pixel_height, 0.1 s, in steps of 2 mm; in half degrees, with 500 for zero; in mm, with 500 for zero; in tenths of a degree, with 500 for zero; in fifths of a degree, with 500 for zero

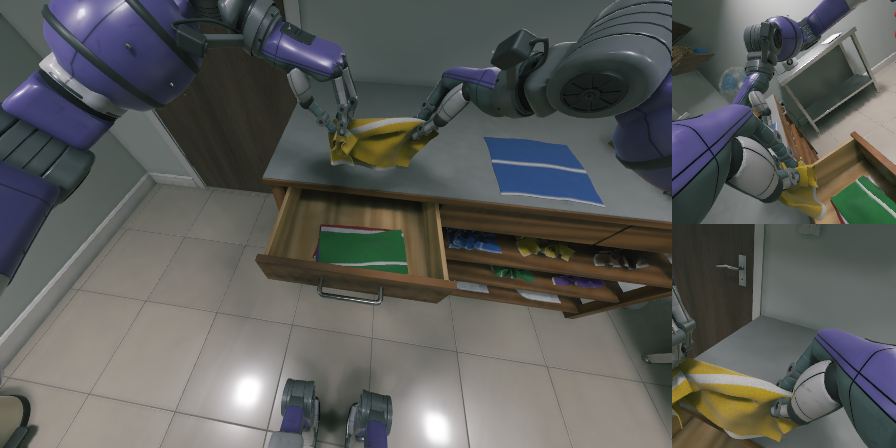R 141 231 353, -45 88 14, 4 -14 99, 0, tips 15 39 125, 22 50 126, 6 49 126, -13 47 122. L -3 212 339, 29 96 -5, -94 29 17, 0, tips 22 -45 122, 25 -59 126, 5 -55 126, -13 -51 122. Base. Head 8 56. Camera 1226, 0 83 56, 100 0 0

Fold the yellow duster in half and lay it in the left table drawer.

R421123504503500487500t504535482i496479489m499488493r500500500 L334127503500497499500t497477488i495521491m500509495r500501500 E500499
